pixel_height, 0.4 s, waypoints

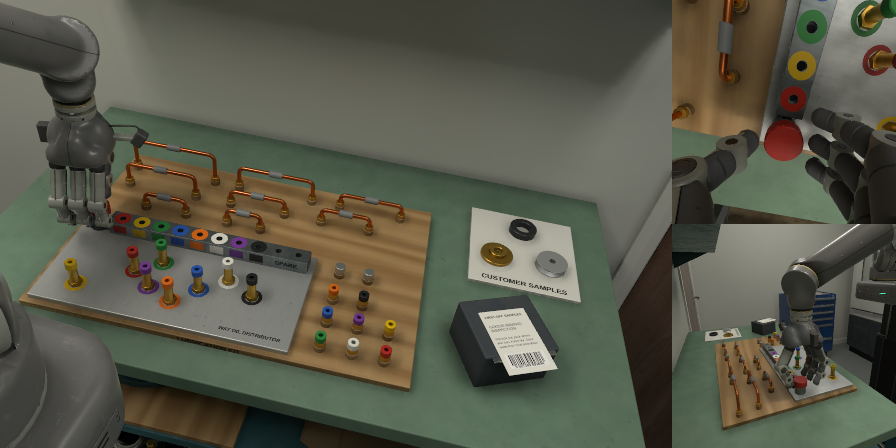R -349 685 804, 0 100 0, -2 0 -100, 53, tips 0 -39 176, 30 36 178, 0 37 178, -30 36 178. Base. Camera 758, 6 65 75, 100 -9 0

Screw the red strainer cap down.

R096201073500405500501t500499500i500500500m500500500r500500500 B501500500
